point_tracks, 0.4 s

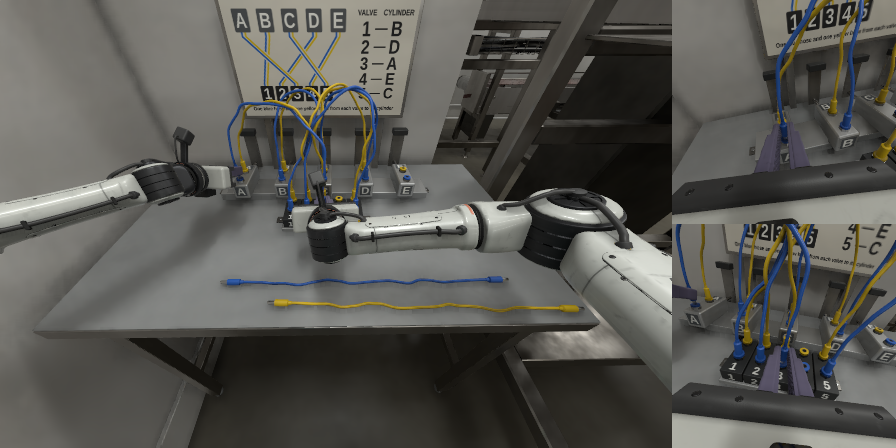R -34 -60 590, -9 -32 94, 100 -6 7, 13. L -288 -152 637, 9 -32 94, 100 6 -7, 13. Base. Head 0 43. Camera 438, 0 -73 -68
0: (324.0, 213.0, 0.476)
1: (315.9, 200.7, 0.588)
2: (328.3, 200.0, 0.591)
10: (207.4, 174.4, 0.524)
11: (239.4, 170.0, 0.636)
12: (228.4, 169.5, 0.638)
base: (0.000, 0.000, 0.000)
head: (0.000, 0.749)

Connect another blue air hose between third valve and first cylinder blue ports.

0: (324.3, 219.4, 0.490)
1: (317.3, 206.8, 0.603)
2: (327.5, 206.2, 0.605)
10: (211.0, 182.0, 0.539)
11: (240.8, 176.8, 0.651)
12: (231.7, 176.4, 0.653)
